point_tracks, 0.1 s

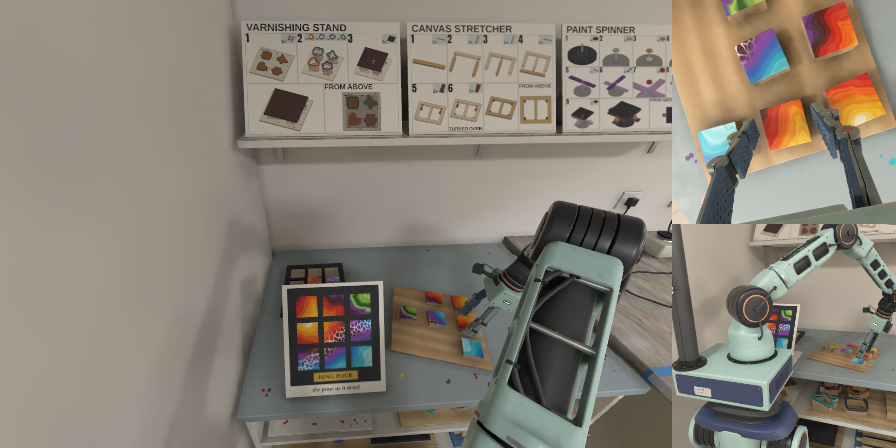R 405 293 792, -33 75 57, 30 -50 82, 68. Base. Camera 1586, 0 -85 -52
0: (493.6, 295.3, 0.723)
1: (468.8, 330.3, 0.756)
2: (465.3, 307.5, 0.827)
base: (0.000, 0.000, 0.000)

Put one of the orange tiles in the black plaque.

0: (493.5, 295.9, 0.723)
1: (468.8, 330.8, 0.757)
2: (465.3, 307.9, 0.828)
